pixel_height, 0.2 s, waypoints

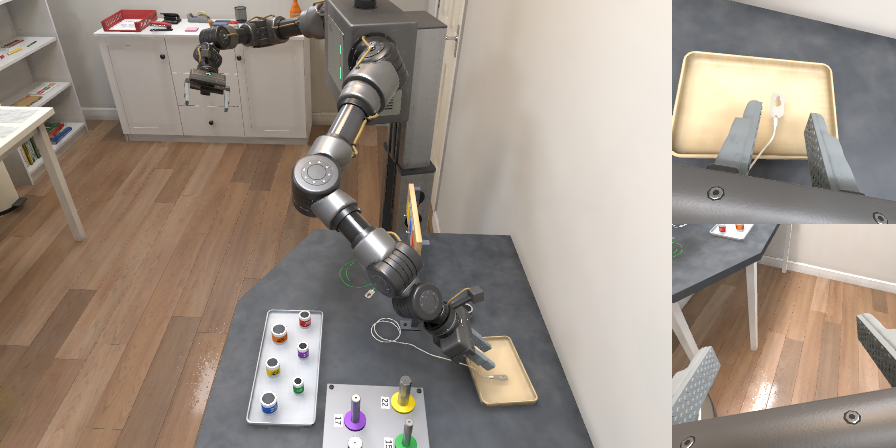R -407 600 1469, 11 42 -90, -92 -30 -26, 110. L 306 799 646, 73 68 -7, -9 0 -100, 36. Camera 877, 0 59 81, 100 0 0

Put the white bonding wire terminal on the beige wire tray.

R206103277500500500500 L481340120499500491500
